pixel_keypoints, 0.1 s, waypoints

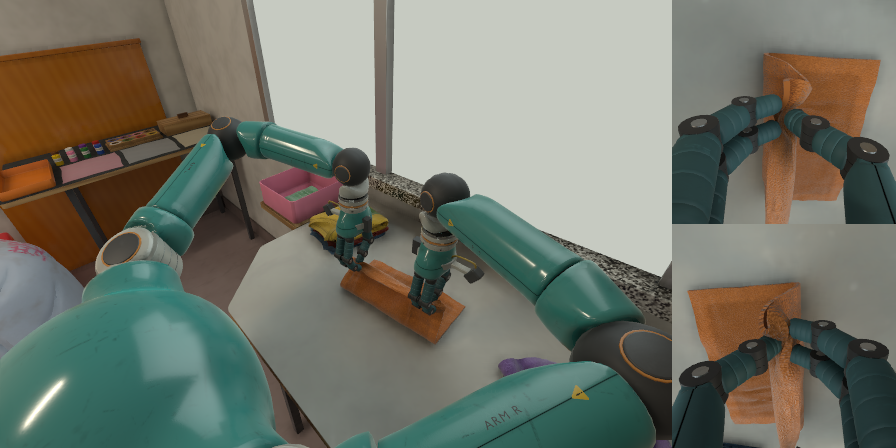R 182 149 651, 6 82 57, -70 44 -56, 2, tips 0 -9 144, 12 10 146, -12 9 146. L 48 85 769, 8 82 56, 69 -45 56, 1, tips 0 9 144, 12 -10 145, -12 -9 145. Base. Camera 598, -8 -83 -56

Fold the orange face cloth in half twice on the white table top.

R602543520597610515593616520t500506497i500495498m500495498 L521490516526552512522557518t500495498i500505498m500504498 B500500500
